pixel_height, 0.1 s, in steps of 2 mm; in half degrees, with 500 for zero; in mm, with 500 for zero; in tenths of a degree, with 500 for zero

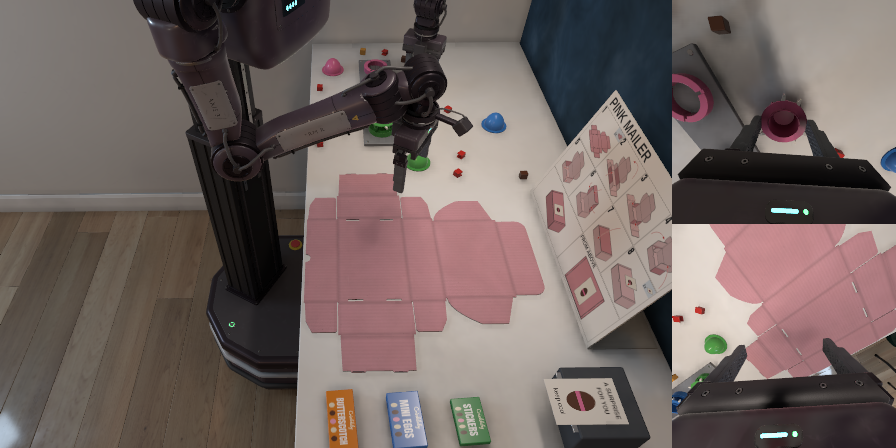R 148 714 774, 0 100 0, -49 0 -87, 110. L 242 849 1327, 0 100 -1, 90 0 -43, 64. Base. Camera 1698, 0 75 66, 100 1 0

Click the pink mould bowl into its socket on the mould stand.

R410167492500500500500 L419073424501500500475 B500500500
